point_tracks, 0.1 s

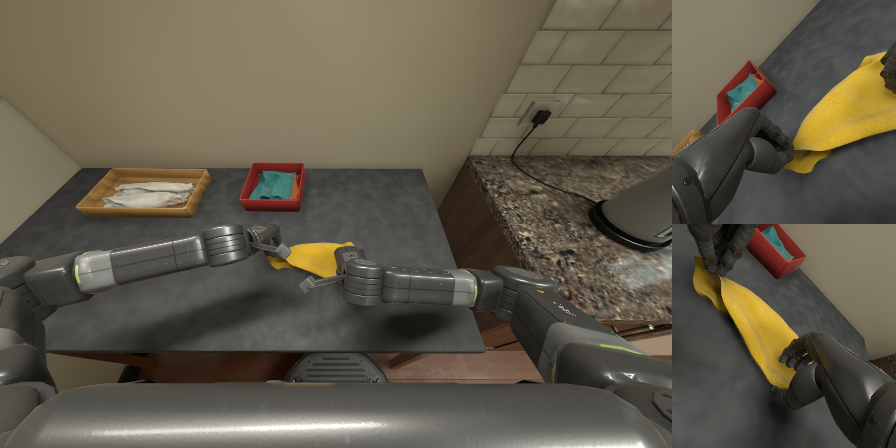R 19 138 619, 0 59 81, -14 -80 59, 39, tips 15 20 124, 21 74 125, 4 74 125, -13 74 122, -28 76 109. L -172 77 635, 0 61 80, -17 78 -60, 0, tips 14 -39 124, 21 -50 126, 2 -49 126, -13 -47 122, -28 -49 109. Base. Head 0 53. Camera 594, 0 -60 -80
0: (343.2, 251.5, 0.522)
1: (343.7, 283.1, 0.601)
2: (340.3, 263.1, 0.636)
3: (0.015, 0.020, 0.124)
4: (0.021, 0.074, 0.125)
5: (0.004, 0.074, 0.125)
6: (-0.013, 0.074, 0.122)
7: (-0.028, 0.076, 0.109)
10: (263.5, 224.9, 0.540)
11: (273.2, 253.3, 0.629)
12: (275.5, 247.3, 0.641)
13: (0.014, -0.039, 0.124)
14: (0.021, -0.050, 0.126)
15: (0.002, -0.049, 0.126)
16: (-0.013, -0.047, 0.122)
17: (-0.028, -0.049, 0.109)
base: (0.000, 0.000, 0.000)
head: (0.000, 0.918)

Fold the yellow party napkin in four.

0: (343.3, 252.6, 0.525)
1: (343.8, 283.9, 0.604)
2: (340.3, 263.9, 0.639)
10: (263.5, 224.9, 0.540)
11: (273.2, 253.4, 0.629)
12: (275.5, 247.3, 0.641)
13: (0.020, -0.074, 0.106)
14: (0.019, -0.029, 0.114)
15: (0.005, -0.038, 0.120)
16: (-0.013, -0.048, 0.122)
